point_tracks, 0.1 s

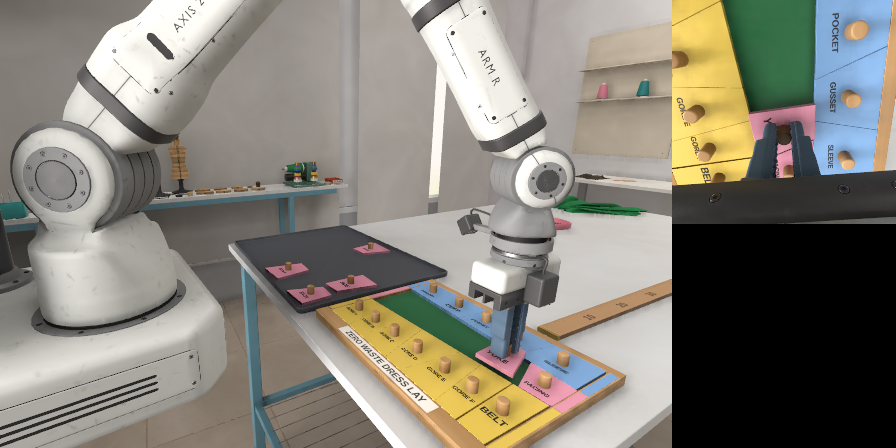R 225 159 485, -1 96 27, 88 -12 47, 12. Base. Camera 318, 0 -97 -25
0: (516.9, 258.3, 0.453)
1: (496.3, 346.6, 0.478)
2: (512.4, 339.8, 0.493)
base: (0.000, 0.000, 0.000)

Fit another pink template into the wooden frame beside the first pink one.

0: (516.4, 263.0, 0.455)
1: (498.9, 349.5, 0.482)
2: (509.0, 345.1, 0.492)
